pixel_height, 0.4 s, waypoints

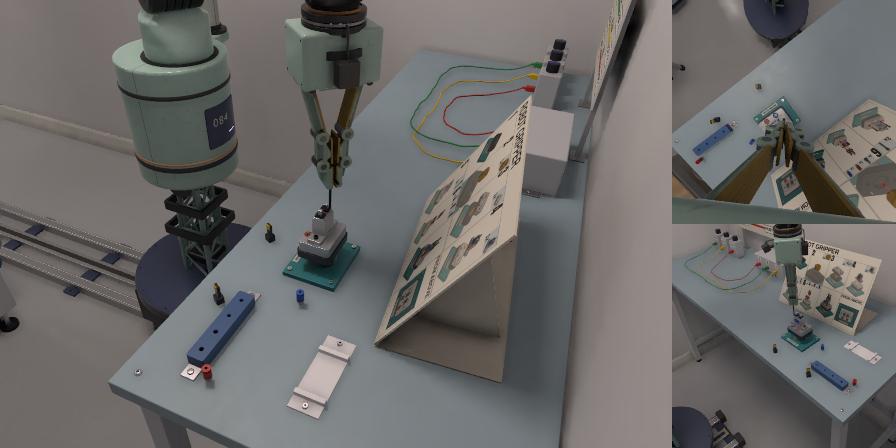R 2 451 719, 0 100 -1, 93 0 38, 3. Camera 629, 1 61 79, 100 -2 0

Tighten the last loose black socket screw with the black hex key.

R330172178500575500497
